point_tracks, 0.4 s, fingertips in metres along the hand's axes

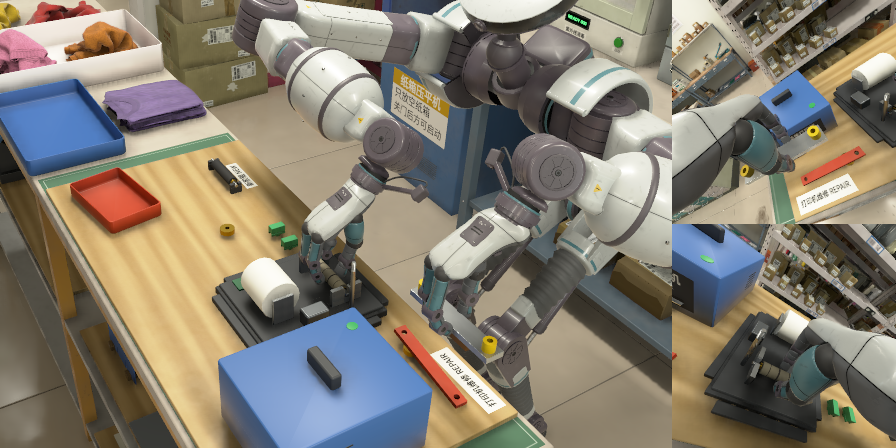R -12 84 1455, -7 83 56, -89 20 -41, 9, tips 22 36 153, 24 78 155, 8 54 93. L 169 126 1193, -3 82 57, 85 -28 45, 25, tips 21 -35 156, 31 -81 157, 4 -81 157. Base. Camera 1815, 3 -82 -57
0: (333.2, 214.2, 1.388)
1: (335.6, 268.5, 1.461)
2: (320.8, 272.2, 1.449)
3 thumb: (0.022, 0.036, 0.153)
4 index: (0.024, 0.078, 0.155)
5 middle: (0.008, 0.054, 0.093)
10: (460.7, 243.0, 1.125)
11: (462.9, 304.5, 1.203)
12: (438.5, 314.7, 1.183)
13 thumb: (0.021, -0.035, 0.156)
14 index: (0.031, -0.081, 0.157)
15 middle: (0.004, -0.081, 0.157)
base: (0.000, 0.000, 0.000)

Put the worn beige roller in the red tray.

0: (333.2, 214.2, 1.388)
1: (333.3, 269.1, 1.459)
2: (323.2, 271.5, 1.451)
3 thumb: (0.022, 0.049, 0.149)
4 index: (0.026, 0.063, 0.150)
5 middle: (0.008, 0.053, 0.089)
10: (460.7, 242.7, 1.125)
11: (459.1, 305.8, 1.200)
12: (442.6, 312.7, 1.186)
13 thumb: (0.021, -0.073, 0.144)
14 index: (0.030, -0.064, 0.152)
15 middle: (0.006, -0.062, 0.149)
